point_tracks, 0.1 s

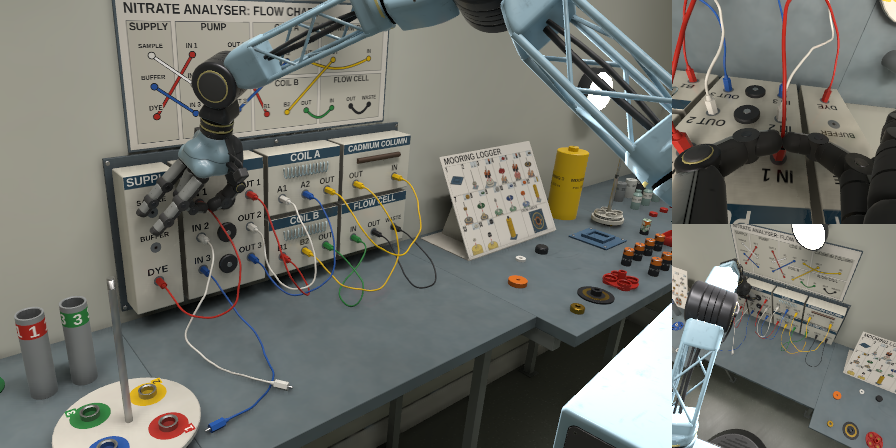R -259 -29 1106, -23 79 56, -75 22 -62, 0, tips 0 -14 158, 30 117 163, 0 8 160, -30 117 164. Base. Camera 652, 3 -93 -37
0: (211.7, 157.1, 1.038)
1: (209.8, 207.6, 1.112)
2: (200.8, 209.7, 1.100)
3: (0.000, -0.014, 0.158)
4: (0.030, 0.117, 0.163)
5: (0.000, 0.008, 0.160)
6: (-0.030, 0.117, 0.164)
base: (0.000, 0.000, 0.000)

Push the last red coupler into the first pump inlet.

0: (208.9, 155.3, 1.047)
1: (206.9, 205.4, 1.121)
2: (198.0, 207.4, 1.109)
3: (0.000, -0.008, 0.155)
4: (0.030, 0.119, 0.161)
5: (0.000, -0.001, 0.156)
